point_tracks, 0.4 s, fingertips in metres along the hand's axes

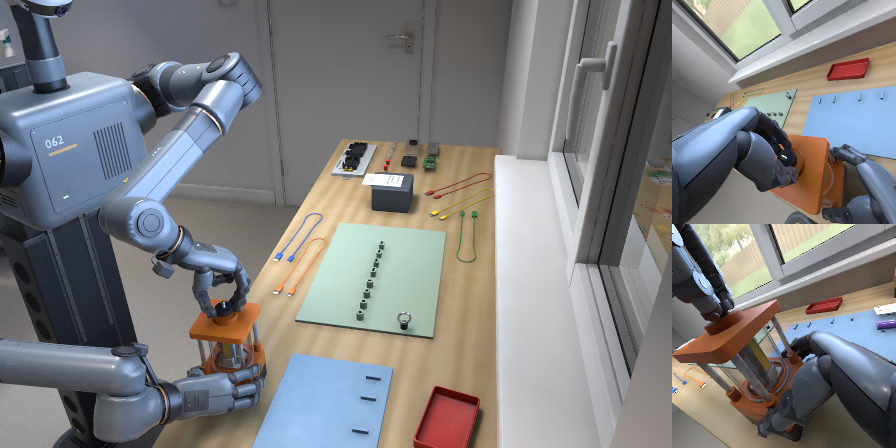R -197 272 1029, 11 1 99, 99 3 -11, 93, tips 17 -9 122, 28 99 124, 6 100 125, -17 98 122. L -196 142 986, 3 87 49, -85 28 -44, 28, tips 17 -24 124, 25 -67 125, 6 -68 125, -13 -40 67. Base. Camera 797, -3 -87 -49
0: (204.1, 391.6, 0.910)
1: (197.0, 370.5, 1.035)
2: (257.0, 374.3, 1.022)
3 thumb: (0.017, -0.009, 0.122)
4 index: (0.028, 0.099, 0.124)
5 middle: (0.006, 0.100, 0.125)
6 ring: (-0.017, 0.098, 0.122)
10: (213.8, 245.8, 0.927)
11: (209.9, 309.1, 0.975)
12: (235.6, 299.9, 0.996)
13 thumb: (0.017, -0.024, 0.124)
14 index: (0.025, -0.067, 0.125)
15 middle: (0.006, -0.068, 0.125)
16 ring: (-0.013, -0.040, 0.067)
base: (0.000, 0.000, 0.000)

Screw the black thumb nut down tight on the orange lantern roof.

0: (204.1, 392.9, 0.911)
1: (200.7, 372.0, 1.035)
2: (252.8, 375.5, 1.024)
3 thumb: (0.017, 0.013, 0.125)
4 index: (0.033, 0.081, 0.126)
5 middle: (0.005, 0.091, 0.125)
6 ring: (-0.023, 0.094, 0.123)
10: (213.6, 246.2, 0.927)
11: (215.6, 307.7, 0.979)
12: (230.4, 301.4, 0.993)
13 thumb: (0.019, -0.049, 0.115)
14 index: (0.024, -0.055, 0.121)
15 middle: (0.006, -0.056, 0.120)
16 ring: (-0.013, -0.040, 0.064)
